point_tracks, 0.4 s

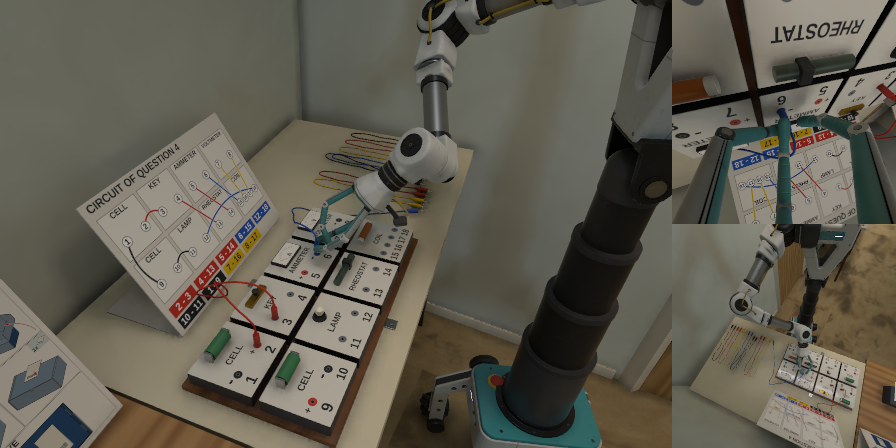R -40 33 1010, -70 59 40, -58 -14 -80, 22, tips 0 -5 198, 24 13 198, 18 -10 178. Base. Camera 711, 0 -80 -60
0: (356.3, 205.1, 0.962)
1: (322.3, 239.4, 1.027)
2: (310.5, 237.2, 0.993)
3: (0.000, -0.005, 0.198)
4: (0.024, 0.013, 0.198)
5: (0.018, -0.010, 0.178)
base: (0.000, 0.000, 0.000)

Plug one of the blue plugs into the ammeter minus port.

0: (361.3, 200.5, 0.956)
1: (326.9, 235.3, 1.021)
2: (315.0, 232.9, 0.987)
3: (0.000, 0.006, 0.195)
4: (0.023, 0.013, 0.199)
